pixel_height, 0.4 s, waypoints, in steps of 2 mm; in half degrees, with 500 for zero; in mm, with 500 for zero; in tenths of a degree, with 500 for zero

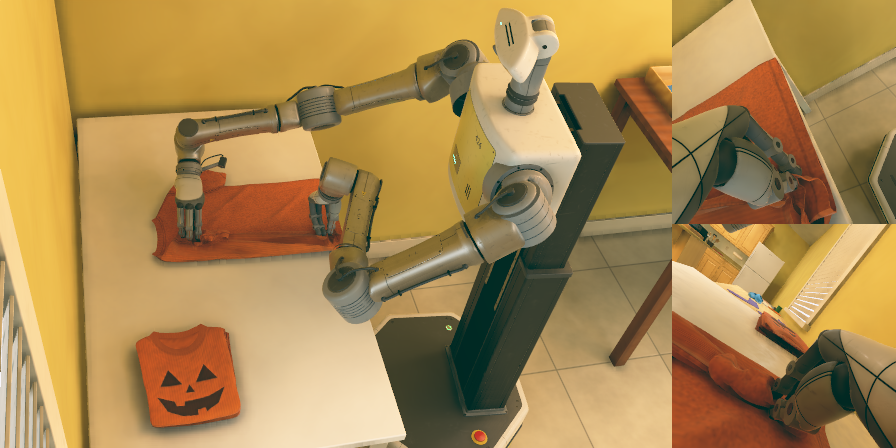R -172 1564 1401, 4 88 -47, 7 -47 -88, 0, tips 17 43 135, 26 56 136, 6 57 136, -11 51 132. L 169 1561 1449, 14 94 -31, 36 -34 -87, 0, tips 18 -48 133, 28 -57 137, 3 -51 135, -12 -50 131. Base. Camera 2365, 9 72 68, 99 -12 0

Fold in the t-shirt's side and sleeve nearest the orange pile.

R194233401500500500500t505539480i493477488m500487493r500501499 L328228403500500500500t504467482i491526488m502510493r500498500 B498500500
